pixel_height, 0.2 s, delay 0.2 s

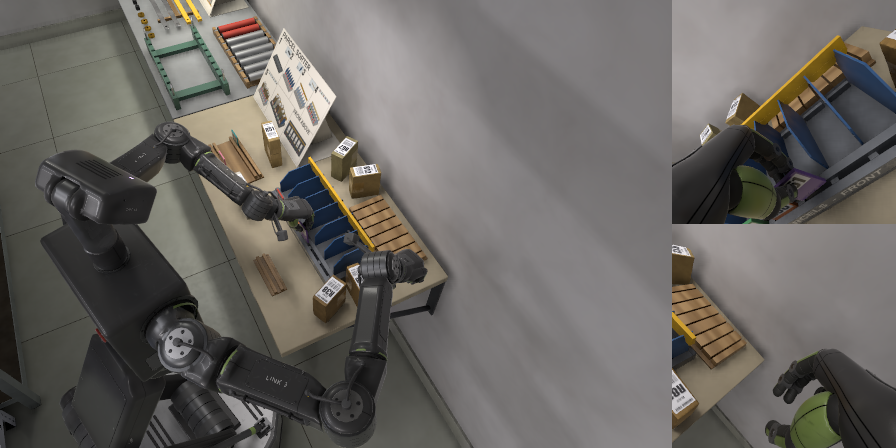R 168 1063 616, 1 100 2, 73 -2 68, 26, tips 15 26 125, 24 67 125, 6 67 125, -10 40 66, -22 39 59. L -82 1230 888, 6 99 12, -86 11 -49, 0, tips 15 -40 124, 24 -56 125, 7 -55 125, -10 -43 56, -22 -41 51. Base. Camera 1326, 1 81 59, 100 -1 0

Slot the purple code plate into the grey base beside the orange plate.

R398278262500500500499t500500500i500501500m500500500r500500500l500500500 L303228086500500500499t501487495i498506498m499507497r500500500l501501501 B500500500
